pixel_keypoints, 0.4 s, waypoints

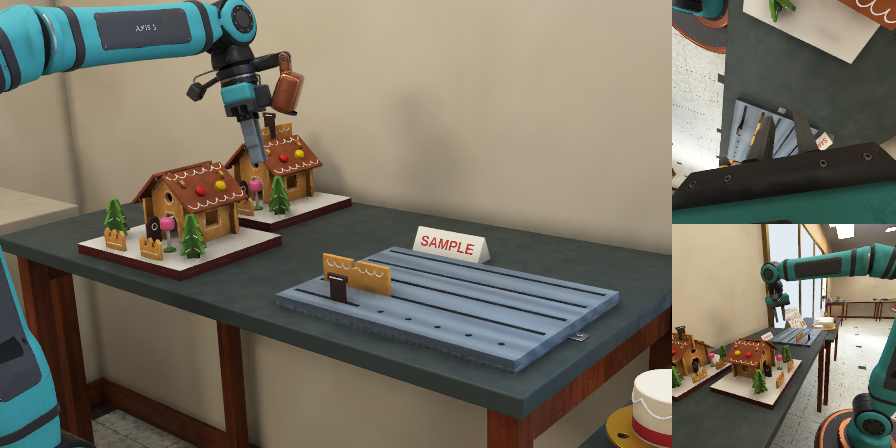R -132 -116 1489, 24 97 9, 11 -12 99, 26. Camera 474, -4 -96 -27

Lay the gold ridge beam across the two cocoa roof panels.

R471342421471458435487449431
